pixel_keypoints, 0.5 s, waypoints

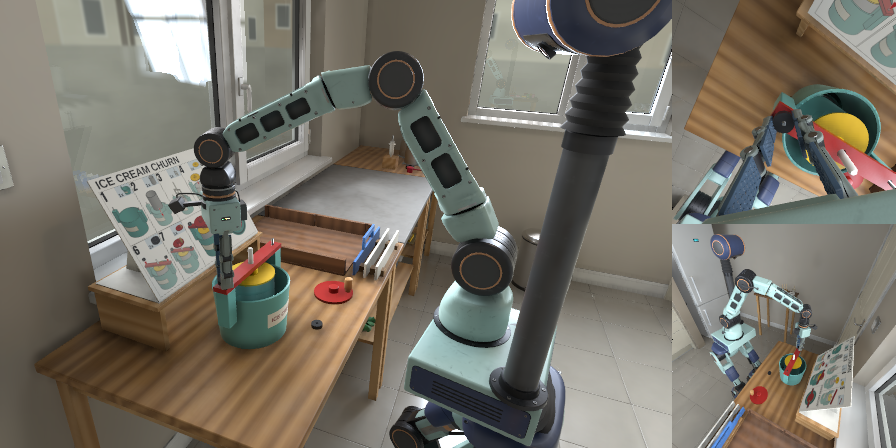R -241 111 904, -5 91 40, -46 -38 80, 26. Base. Camera 687, 4 -92 -40

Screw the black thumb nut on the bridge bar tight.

R385499500392585494386565506 B500500500
